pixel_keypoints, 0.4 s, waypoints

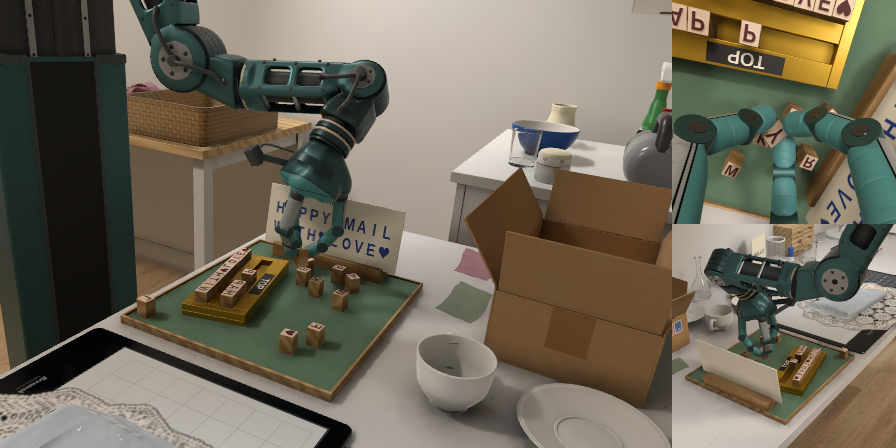R -55 31 826, -25 87 43, 51 -26 82, 10, tips 0 -16 152, 7 4 149, -14 8 152. Base. Camera 399, 8 -94 -35

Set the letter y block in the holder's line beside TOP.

R484438525433525525435515515t500506498i500500500m508496496 B500500500
